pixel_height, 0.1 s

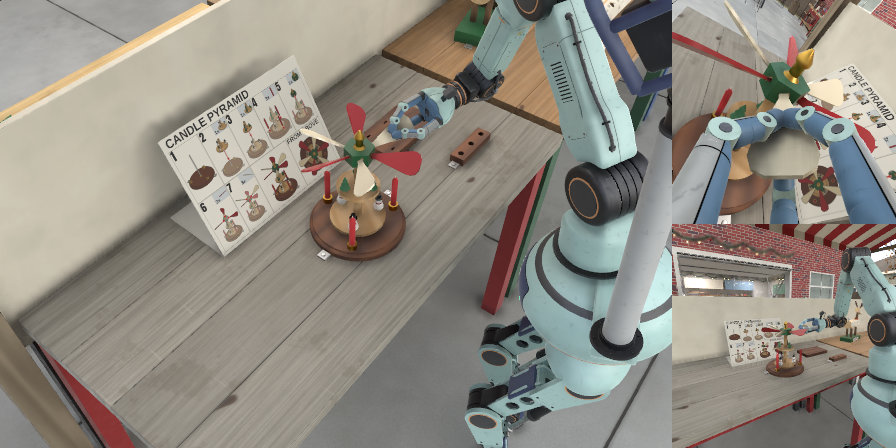R 119 905 1090, -82 17 -55, -57 -7 82, 0, tips 0 -7 145, 5 2 146, -9 5 146. Base. Camera 1149, -1 74 67, 100 1 0

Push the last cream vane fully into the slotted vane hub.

R394130244500500500518t500520487i475486479m526485480 B500500500
